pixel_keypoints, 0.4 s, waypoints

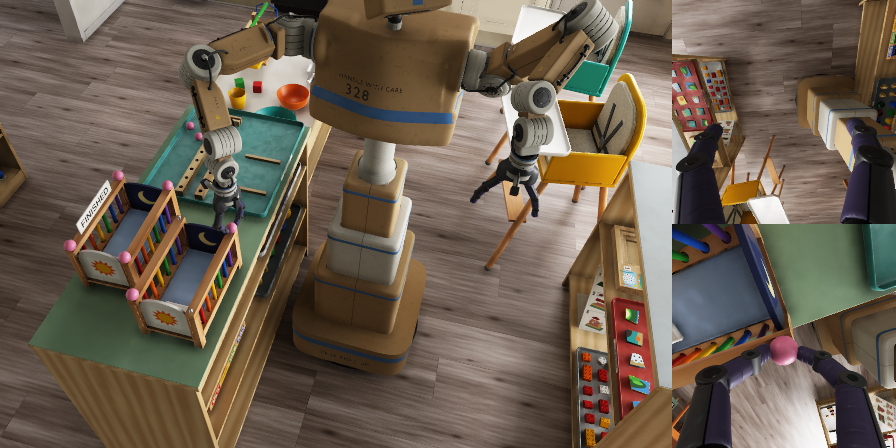R -296 5 1628, -3 65 76, 60 -59 54, 23, tips 0 -20 146, 0 19 146. L 413 -46 1411, -4 65 76, -96 -24 16, 126, tips 0 75 146, 0 -74 147. Base. Camera 1439, 4 -65 -76

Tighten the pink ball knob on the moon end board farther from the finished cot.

R390459502391504507400500497t500523490i500469486 L680418500637461500696481500 B500500500
